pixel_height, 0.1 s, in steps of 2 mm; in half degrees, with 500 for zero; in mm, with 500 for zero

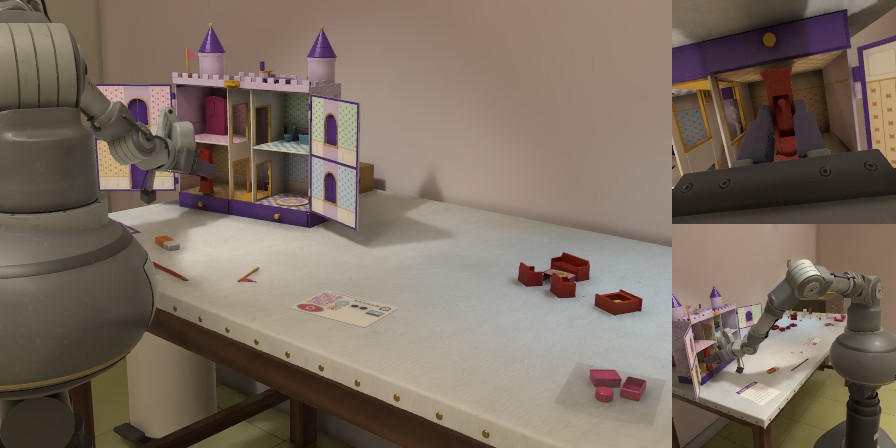R -281 334 1704, 47 38 80, -86 0 51, 25. Camera 1165, 0 26 97, 100 -1 0

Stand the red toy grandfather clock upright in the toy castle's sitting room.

R210168414500500500496
